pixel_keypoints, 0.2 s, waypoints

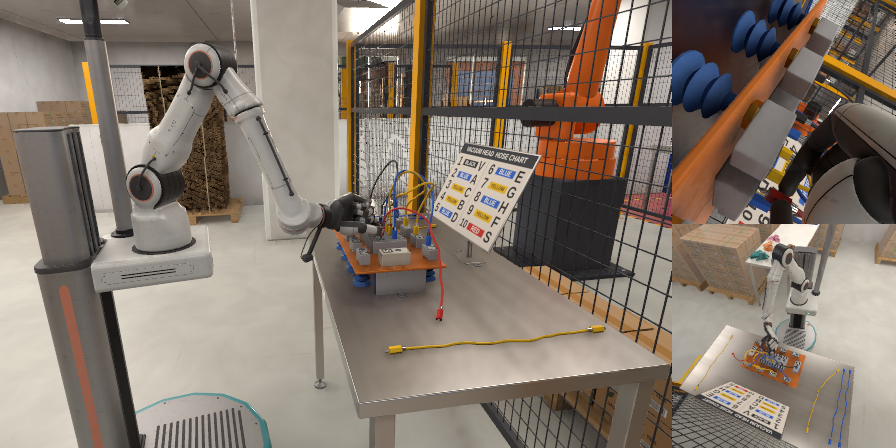R 141 13 1171, 98 19 3, 2 -25 97, 0, tips 25 52 155, 26 79 157, 10 64 89, -15 61 79, -32 59 72. Base. Camera 1368, -1 -96 -28

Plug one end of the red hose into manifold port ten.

R507496501547509501547506501t501522488i505477484m500500500r500500500l501500500
